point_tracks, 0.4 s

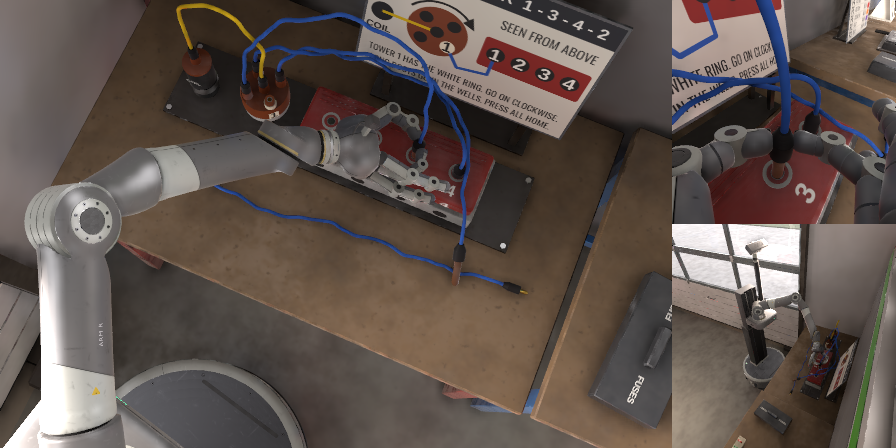R 159 -145 1417, 93 -5 36, 16 95 -28, 15, tips 0 -21 158, 30 94 177, 0 17 162, -30 94 176. Base. Camera 1507, 0 -23 -97
0: (361.6, 145.2, 1.373)
1: (419.4, 135.6, 1.422)
2: (423.1, 152.7, 1.412)
3: (0.000, -0.021, 0.158)
4: (0.030, 0.094, 0.177)
5: (0.000, 0.017, 0.162)
6: (-0.030, 0.094, 0.176)
base: (0.000, 0.000, 0.000)

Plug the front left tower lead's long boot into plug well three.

0: (361.0, 149.3, 1.397)
1: (418.9, 142.7, 1.443)
2: (421.1, 153.1, 1.437)
3: (0.000, -0.013, 0.154)
4: (0.030, 0.095, 0.177)
5: (0.000, 0.001, 0.154)
